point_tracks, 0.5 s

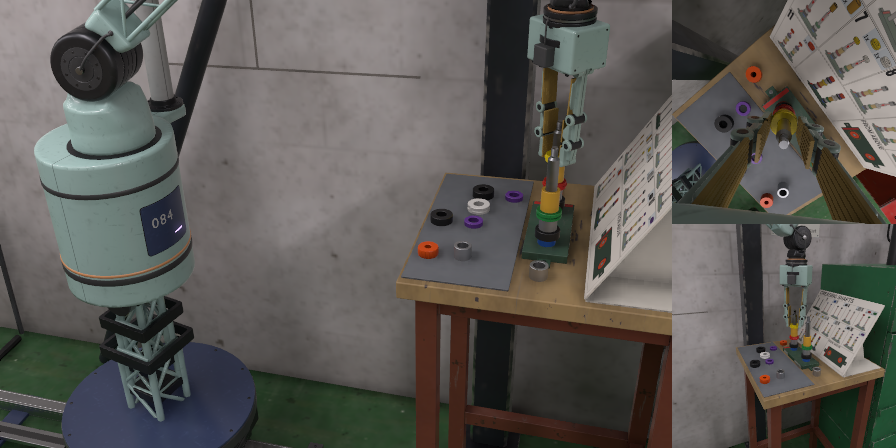R 414 -143 1507, 5 87 49, 45 42 -79, 42. Base. Camera 1653, -5 -87 -49
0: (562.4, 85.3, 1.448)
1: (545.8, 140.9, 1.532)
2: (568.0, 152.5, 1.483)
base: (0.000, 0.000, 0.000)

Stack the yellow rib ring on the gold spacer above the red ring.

0: (562.2, 85.0, 1.448)
1: (542.6, 139.0, 1.539)
2: (571.4, 153.9, 1.475)
